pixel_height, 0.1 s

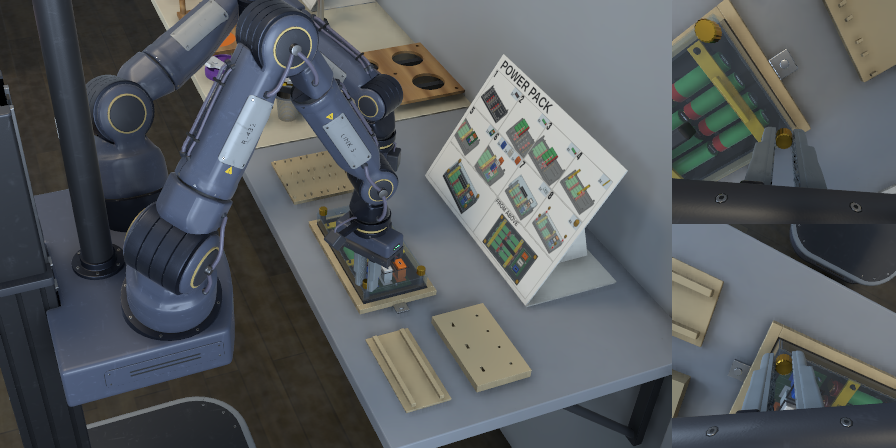R 73 1113 1230, 0 100 0, -79 0 62, 15. L 94 1112 1475, 0 100 0, 28 0 96, 15. Base. Camera 1169, 1 63 78, 100 -2 0

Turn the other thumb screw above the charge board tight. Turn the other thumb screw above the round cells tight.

R366279056500521500494 L373195056500521500493 B500500500
